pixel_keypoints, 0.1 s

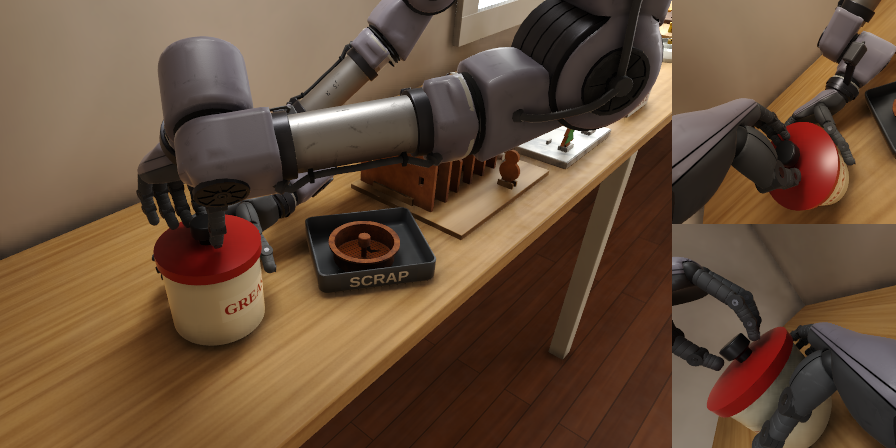R -158 55 696, -6 77 -64, -100 -3 5, 96, tips 15 -25 117, 27 118 116, 5 120 117, -17 119 114, -42 114 95. L -155 1 636, 1 83 55, 58 44 -68, 44, tips 15 -17 124, 23 -77 126, 5 -76 126, -13 -76 122, -34 -77 109. Base. Camera 1321, -1 -83 -56

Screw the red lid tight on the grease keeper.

R395461500422564500335560500t500500500i500500500m500500500r500499499l500500499 L355363504391512520351492489t500497500i500502500m500502500r500502500l501503500 B500500500
